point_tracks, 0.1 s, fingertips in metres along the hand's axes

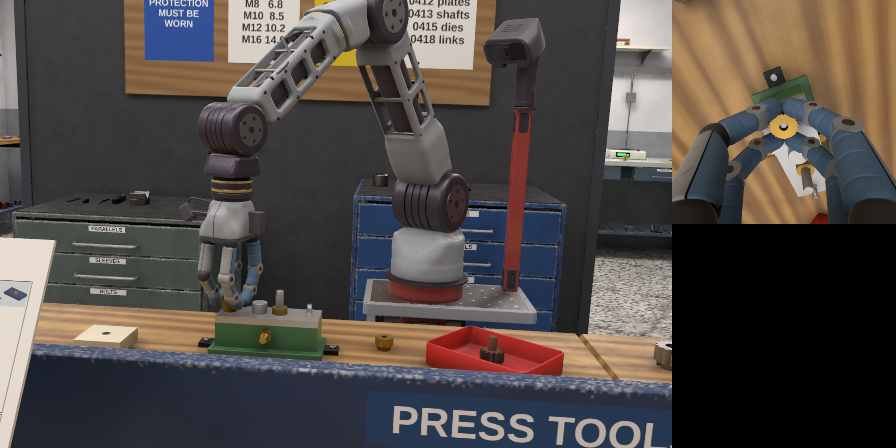R -158 110 1029, -4 99 17, 41 -14 90, 0, tips 19 -9 145, 18 7 145, -18 8 145, -18 -8 145. Camera 363, 3 -99 -17
0: (230.5, 217.5, 1.009)
1: (225.7, 298.0, 1.020)
2: (233.1, 294.9, 1.038)
3 thumb: (0.019, -0.009, 0.145)
4 index: (0.018, 0.007, 0.145)
5 middle: (-0.018, 0.008, 0.145)
6 ring: (-0.018, -0.008, 0.145)

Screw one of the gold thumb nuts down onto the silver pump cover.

0: (230.6, 213.3, 1.008)
1: (225.1, 295.4, 1.011)
2: (233.8, 289.5, 1.045)
3 thumb: (0.018, -0.014, 0.146)
4 index: (0.018, 0.017, 0.147)
5 middle: (-0.018, 0.015, 0.146)
6 ring: (-0.018, -0.017, 0.146)
